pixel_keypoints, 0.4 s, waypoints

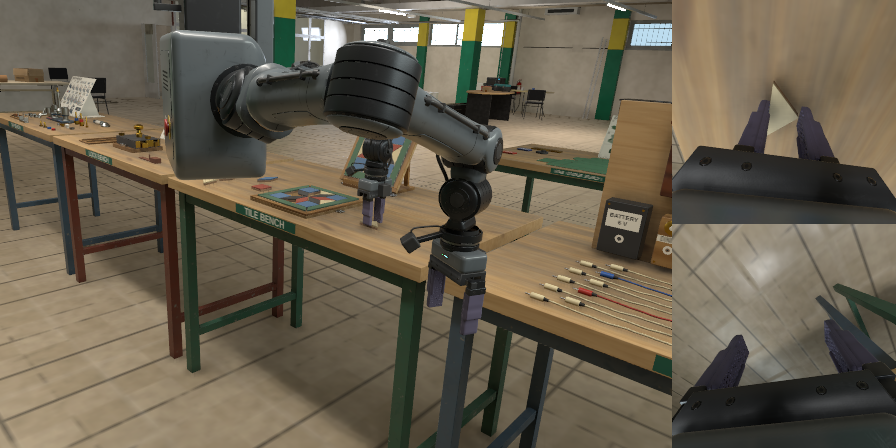R 199 153 897, -5 95 30, -36 -29 88, 94. L 108 -13 1519, -5 95 30, 73 -17 66, 35. Base. Camera 460, 5 -95 -30

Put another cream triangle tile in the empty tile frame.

R621533500 L529412514533470510521473518 B500500500
